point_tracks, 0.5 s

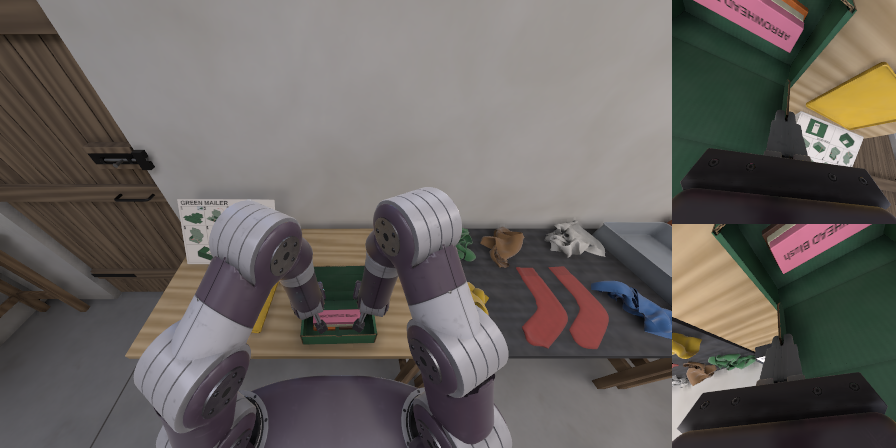R 110 214 728, 12 19 98, -96 -22 16, 3. L -94 218 725, -14 19 97, -95 25 -18, 2. Base. Camera 851, 0 -73 -69
0: (370.4, 293.2, 0.611)
1: (372.4, 289.7, 0.726)
2: (365.5, 287.8, 0.730)
10: (306.3, 294.9, 0.609)
11: (302.5, 291.4, 0.723)
12: (309.1, 289.3, 0.727)
base: (0.000, 0.000, 0.000)

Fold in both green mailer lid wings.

0: (370.9, 293.2, 0.604)
1: (377.1, 290.9, 0.717)
2: (361.5, 286.6, 0.725)
10: (306.3, 295.1, 0.603)
11: (297.9, 292.8, 0.715)
12: (313.4, 287.8, 0.724)
